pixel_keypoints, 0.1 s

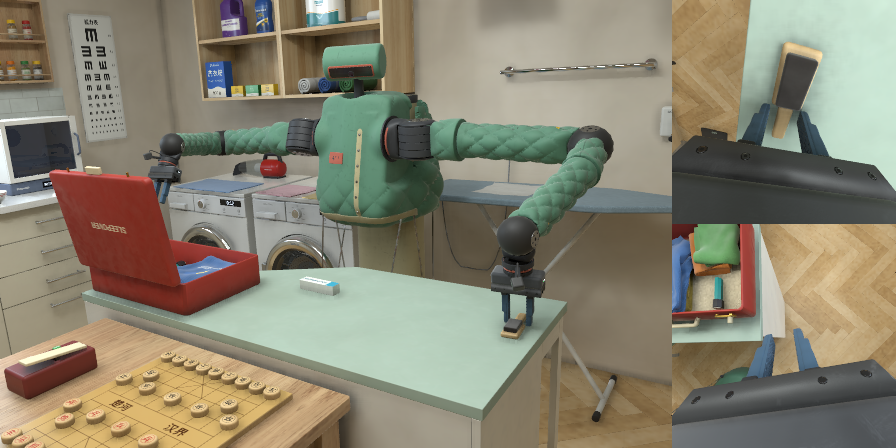R -627 -85 2047, -17 96 -23, -90 -6 43, 27. L 424 219 1348, 12 93 35, -86 -8 50, 39. Base. Camera 1375, -5 -97 -24

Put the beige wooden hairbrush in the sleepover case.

R331415500 L679569500675637493684640507 B500500500
